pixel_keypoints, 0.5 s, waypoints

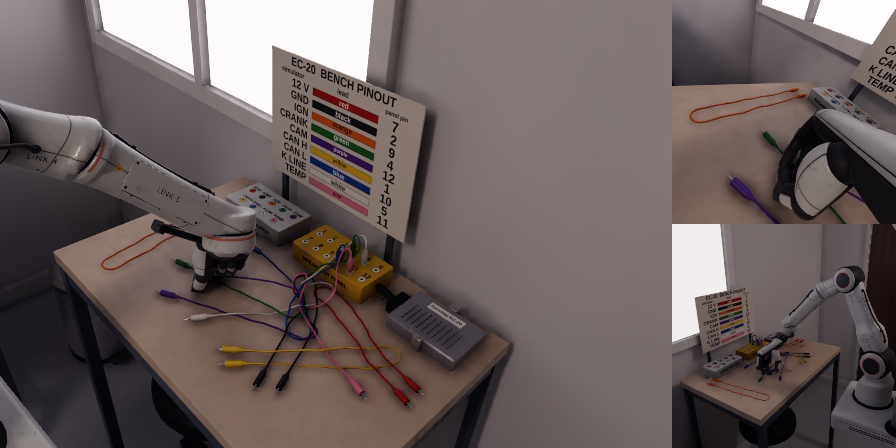R -287 122 1164, -37 76 53, 3 -56 83, 0, tips 24 58 155, 27 75 157, 9 61 105, -14 57 94, -30 56 85. Base. Camera 778, 6 -82 -57

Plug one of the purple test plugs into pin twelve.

R371528487t501506496i501493496m500500492r500501492l501501494 B500500500
